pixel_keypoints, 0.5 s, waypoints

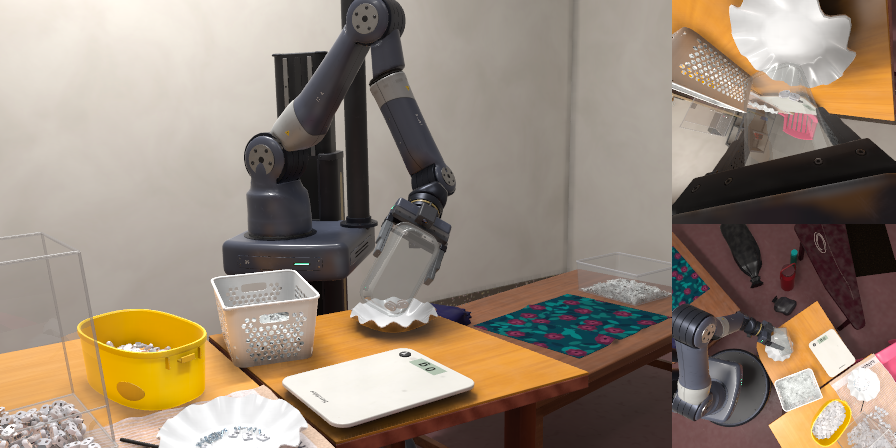R 119 68 1151, -33 66 -67, 87 48 5, 90. Camera 389, -4 -98 -18

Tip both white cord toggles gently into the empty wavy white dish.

R589513531541537536591581510
